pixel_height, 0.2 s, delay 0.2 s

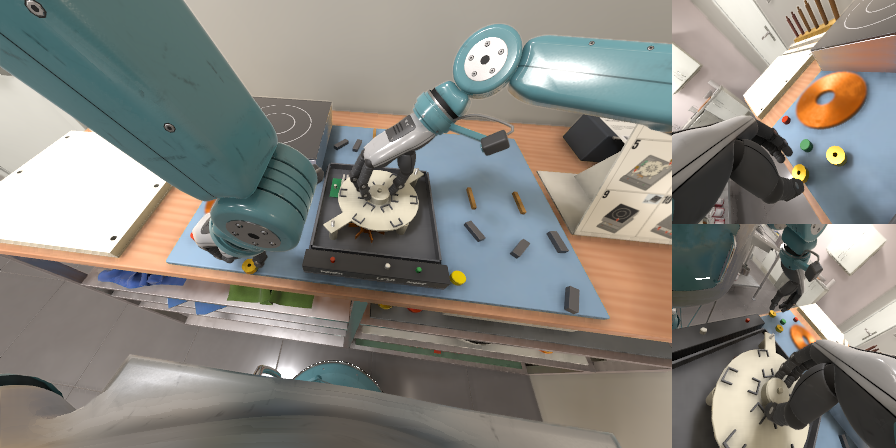R 82 310 294, 0 100 0, -100 0 -8, 32, tips 15 22 124, 24 70 125, 6 70 124. L -150 331 165, 0 100 0, 96 0 -29, 35, tips 15 -22 125, 24 -72 126, 7 -72 125. Base. Camera 389, 0 82 57, 100 0 0

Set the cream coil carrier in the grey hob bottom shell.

R378190078500500500485t502519495i498489497m500493498 L244257054500500500501t500500500i500500500m500500500 B500500500
